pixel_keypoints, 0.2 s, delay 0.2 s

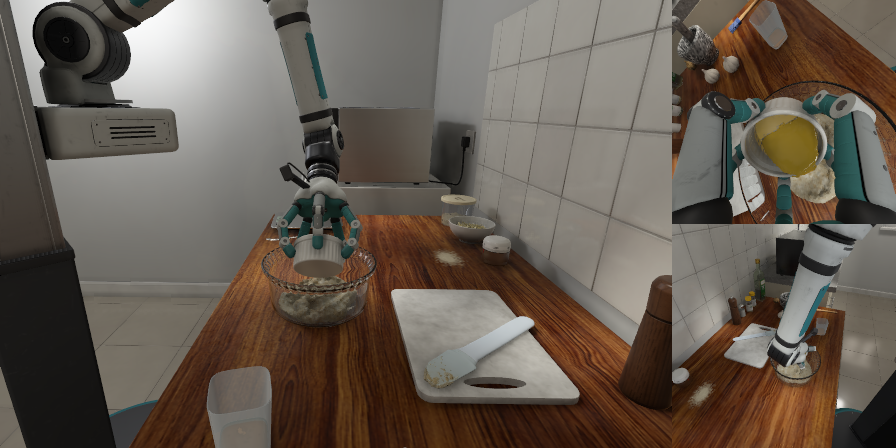R -30 53 643, -1 88 -48, 0 48 88, 79, tips 0 -48 146, 46 -15 146, 28 39 146, -28 38 146, -45 -15 146. Camera 358, 1 -95 -30

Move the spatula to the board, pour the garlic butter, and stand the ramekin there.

R484468523481526519483564489t500526491i464511486m482468485r520470486l534511486
